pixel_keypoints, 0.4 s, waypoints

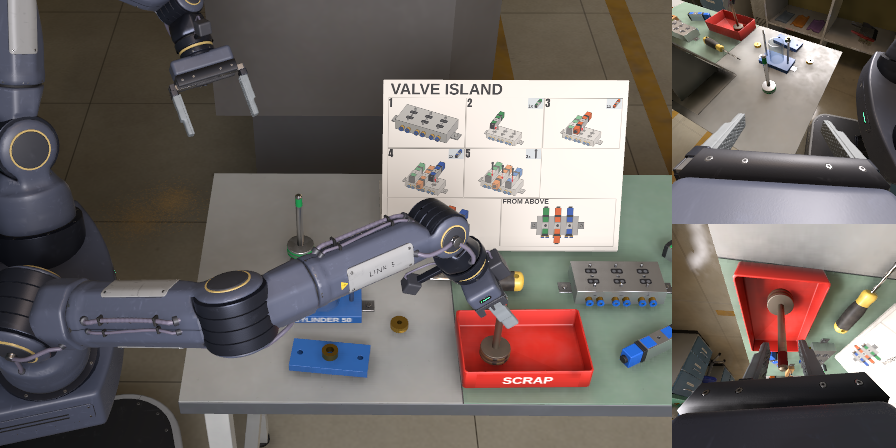R 257 129 1517, 52 55 65, -19 -66 72, 40. L -203 -187 1762, 35 94 -5, -91 32 -26, 110. Base. Camera 2037, 0 -73 -68

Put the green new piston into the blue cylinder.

R607534481649618482636576482 L363249500351359500419326500 B500500500
